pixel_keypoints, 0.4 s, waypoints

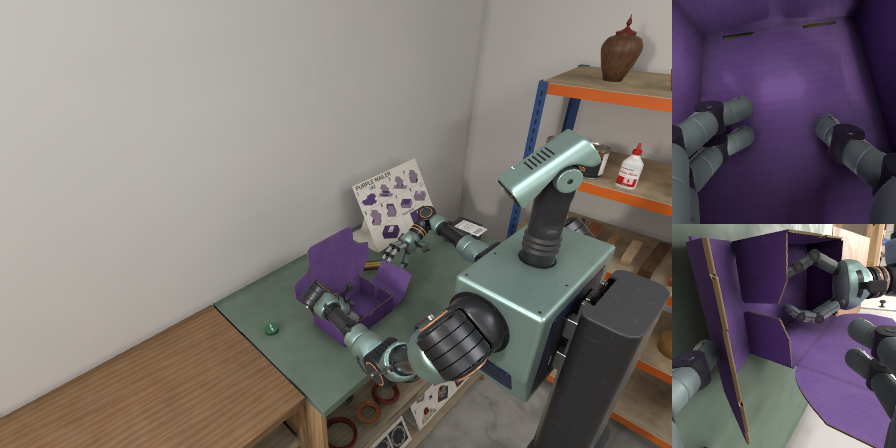R 200 152 1474, -62 74 -25, -39 -57 -73, 90, tips 0 -55 145, 12 52 147, -12 52 147. L 65 302 1412, 53 37 77, 59 50 -64, 43, tips 0 31 146, 12 -30 146, -12 -29 147. Base. Camera 1008, -4 -86 -51

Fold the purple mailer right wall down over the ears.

R561518459545567454537546458t500501500i500500500m500500500 L499620503524642501511622505t500501501i500500500m500500501 B500500500
